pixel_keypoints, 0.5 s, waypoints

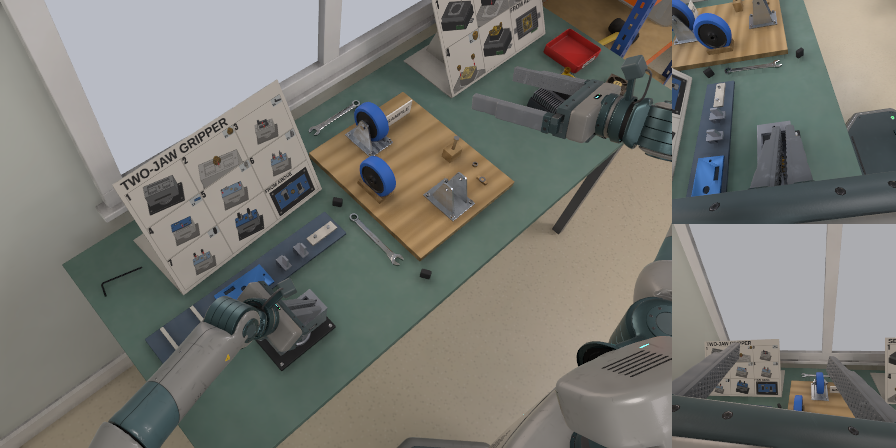R 270 -221 974, -76 -35 54, 65 -46 61, 128. L -49 168 1180, 45 4 89, 67 65 -37, 7. Base. Camera 1212, 4 -53 -85

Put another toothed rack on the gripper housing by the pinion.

R735324500641320500684276500 L442634504481637501468614505 B500500500
